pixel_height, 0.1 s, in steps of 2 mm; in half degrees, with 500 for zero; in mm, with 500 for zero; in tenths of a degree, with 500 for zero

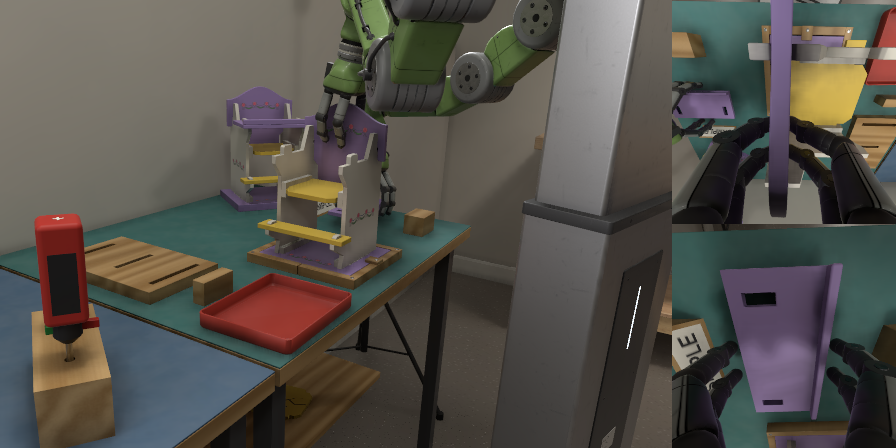R 83 364 1369, -8 99 -14, 86 0 -51, 102, tips 19 -59 147, 18 59 147, -18 59 147, -18 -59 147. L 8 166 1125, -16 98 10, -51 1 -86, 2, tips 19 7 145, 18 -11 146, -18 -10 146, -18 8 146. Base. Camera 1179, 1 29 96, 100 -5 0

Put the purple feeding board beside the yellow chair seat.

R362205407500500500499t500501500i500500500m500500500r500500500 L335141503500500500498t500474483i500541470m500541471r500461472 B500500500
